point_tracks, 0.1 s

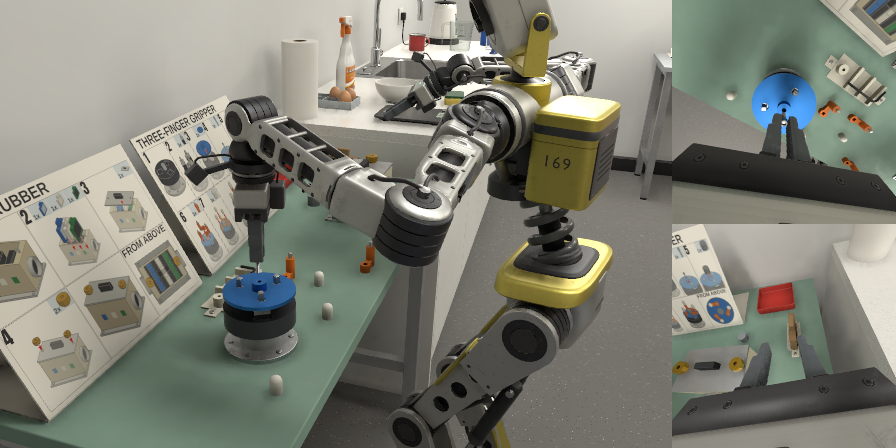R 140 -287 1695, -81 46 37, 20 -38 90, 37. L -122 43 1010, -1 92 39, -1 -39 92, 9. Base. Camera 603, 1 -92 -39
0: (429.0, 87.6, 1.650)
1: (387.8, 114.9, 1.669)
2: (390.5, 110.0, 1.721)
10: (253.0, 177.3, 0.963)
11: (257.1, 246.8, 1.024)
12: (255.1, 254.9, 0.997)
base: (0.000, 0.000, 0.000)

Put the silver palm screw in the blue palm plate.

0: (429.0, 87.5, 1.650)
1: (387.7, 114.9, 1.669)
2: (390.5, 109.9, 1.720)
10: (253.2, 178.7, 0.964)
11: (257.0, 249.2, 1.021)
12: (255.6, 254.9, 1.002)
